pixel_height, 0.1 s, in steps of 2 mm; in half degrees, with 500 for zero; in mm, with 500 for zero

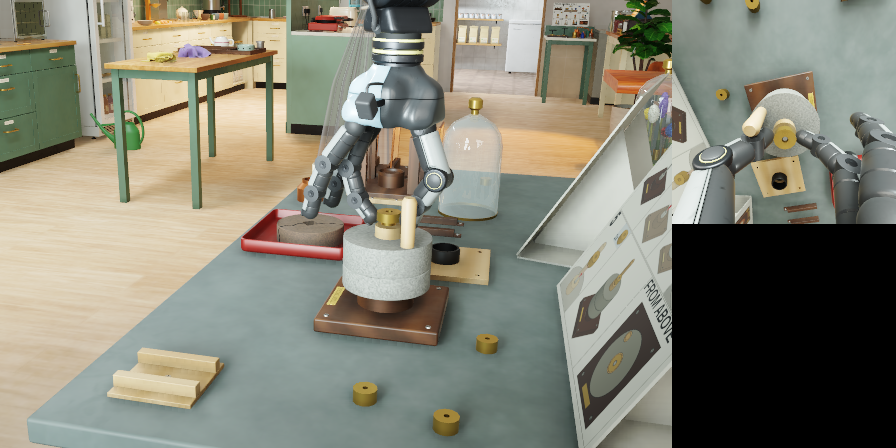R 72 250 870, 0 100 0, -89 0 46, 28, tips 0 -26 176, 30 95 176, 0 25 178, -30 96 176. Camera 1190, 1 30 96, 100 -2 0

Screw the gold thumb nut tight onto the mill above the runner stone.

R389209469500463500511t500493500i500514493m500505500r500514493
